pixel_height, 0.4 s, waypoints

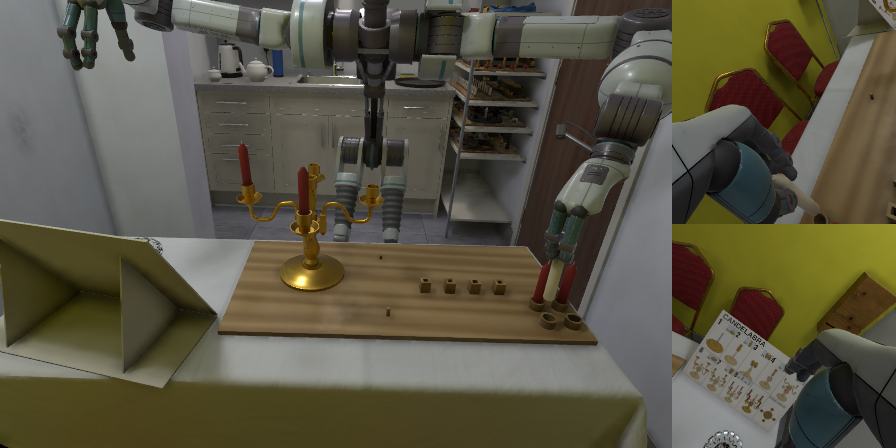R -469 80 900, 0 100 0, -16 0 -99, 119, tips 21 -14 152, 30 130 154, 6 130 154. L 422 378 643, 0 100 -1, 66 1 76, 8, tips 22 -44 152, 34 -72 154, 8 -72 154. Base. Camera 565, 1 46 89, 100 -1 0

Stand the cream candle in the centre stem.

R107056484i500500500m500500500 L502196272501499500492t503475490i497514495m500511494 B500500500
